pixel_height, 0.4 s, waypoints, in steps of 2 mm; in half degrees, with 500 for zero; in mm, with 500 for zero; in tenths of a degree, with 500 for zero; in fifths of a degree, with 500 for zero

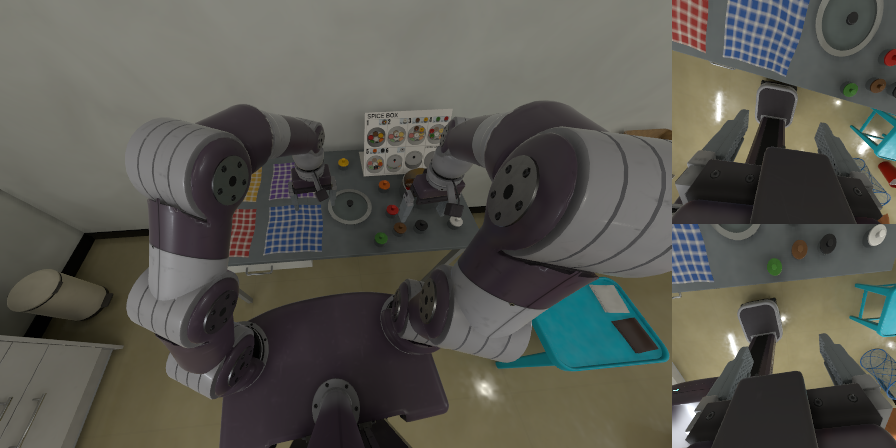R 222 475 331, 0 100 0, 99 0 17, 94. L -63 521 399, 0 100 0, 99 0 17, 94. Base. Head -10 58. Camera 1677, 0 85 53, 100 0 0

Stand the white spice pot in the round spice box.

R421212601500500500500 L314201578500500500500 B556391486
